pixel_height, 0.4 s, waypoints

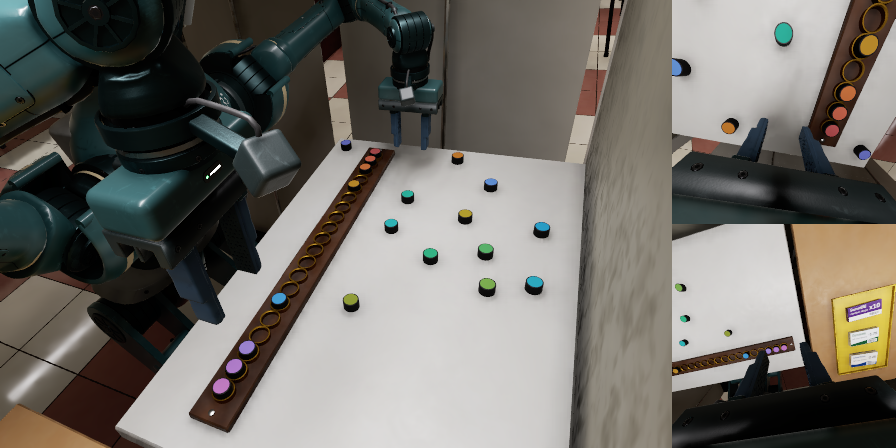R -117 252 249, 0 100 0, -40 0 -92, 44. L 91 472 811, -1 100 0, -92 -1 40, 44. Base. Camera 532, -8 63 77, 99 12 0

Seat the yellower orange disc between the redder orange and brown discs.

R226281280 L453140051500500499500 B500500500
